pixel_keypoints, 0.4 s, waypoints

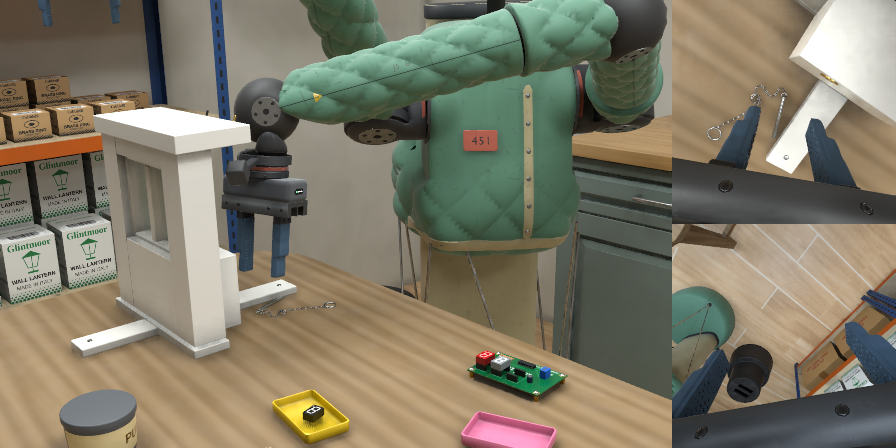R -449 -364 1416, 4 96 28, -100 4 2, 110. L -101 56 1095, -5 99 15, -84 -12 53, 44. Camera 421, -4 -96 -28

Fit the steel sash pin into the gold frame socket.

R238112500283190500210194500 L428485504414611495432618510
